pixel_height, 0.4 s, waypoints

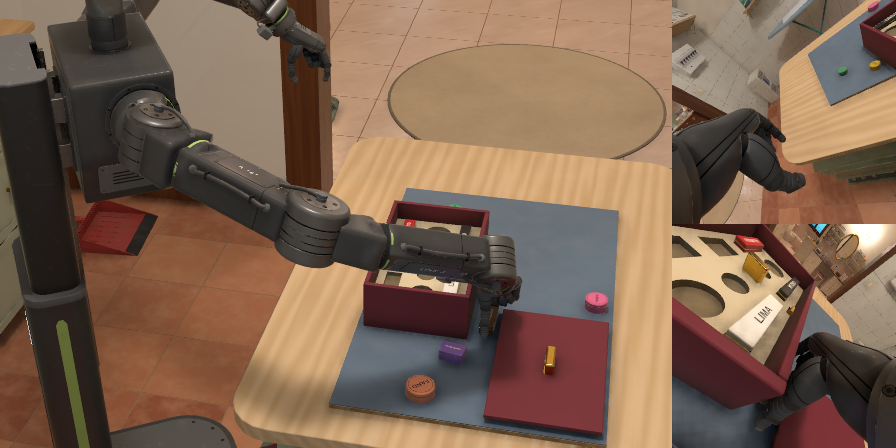R 239 1150 1490, 0 100 0, 28 0 96, 57, tips 13 -8 104, 13 86 105, 5 36 62, -8 34 55, -18 33 50. L -68 969 2038, 0 100 0, -99 0 -12, 32, tips 13 -8 104, 12 -70 106, 5 -37 62, -9 -34 55, -18 -33 50. Base. Camera 1180, -1 54 84, 100 2 0

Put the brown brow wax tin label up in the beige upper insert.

R488314030500500500491t500506501i500495501m500500500r500500500l500500500 L309076212500500500499t500501500i500500500m500500500r500500499l500500500 B500500500
